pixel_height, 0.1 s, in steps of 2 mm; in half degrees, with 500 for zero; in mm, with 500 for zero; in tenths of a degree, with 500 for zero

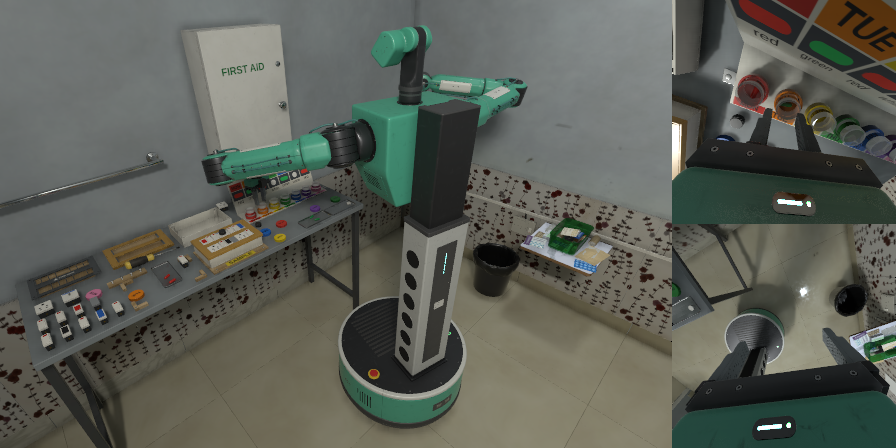R 366 530 1669, 0 100 0, 87 0 49, 110. L -371 773 1470, 1 100 1, 56 -1 83, 34. Base. Camera 1605, -2 53 85, 100 3 0

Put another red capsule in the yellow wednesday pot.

R418128538 L253200423500486500500 B500500500
